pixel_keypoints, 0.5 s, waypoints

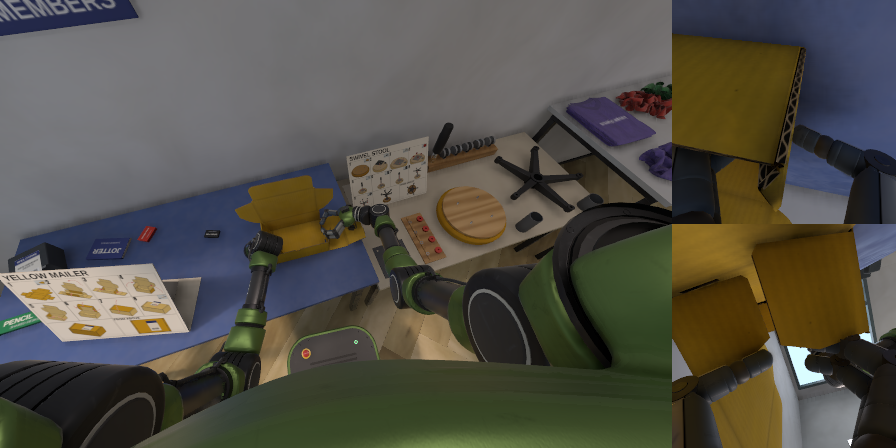R -62 13 943, -92 40 3, 28 70 -65, 29, tips 0 -18 126, 12 29 129, -12 26 131. L -267 97 956, 5 7 100, -97 25 3, 15, tips 0 15 126, 12 -19 130, -12 -17 130. Base. Camera 903, 0 -49 -87

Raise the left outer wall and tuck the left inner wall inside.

R511490513482499514485516507t500491503i500499501m500500499 L414541502430535500435534496t500492497i500510496m500509497 B499500500
